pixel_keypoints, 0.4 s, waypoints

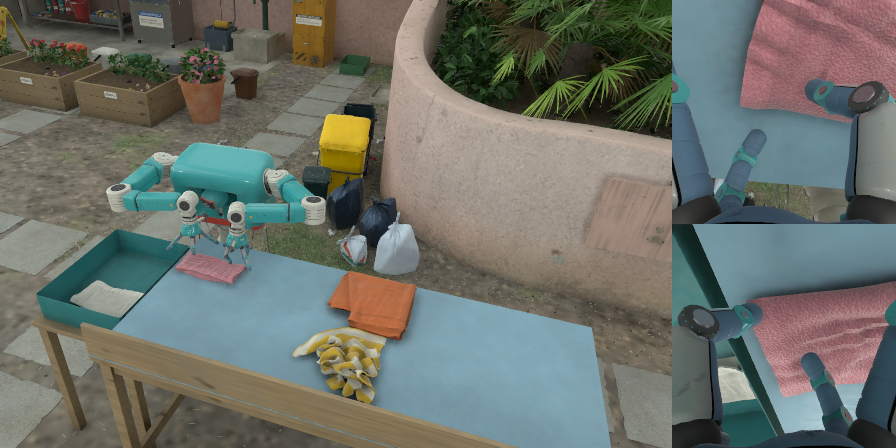R -582 98 2103, -4 86 50, 29 49 -82, 44, tips 0 -29 123, 96 0 109, 0 29 123, -96 0 109. L -394 140 2055, -10 85 52, -76 27 -59, 45, tips 0 29 123, 94 0 111, 0 -29 123, -96 0 108. Base. Camera 2095, 5 -84 -54

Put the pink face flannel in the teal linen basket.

R355497503357527505359542501t500500500i499500500m500500500r500500500 L402513503395553503409547502t500500500i503500497m500500501r500500500 B500500500
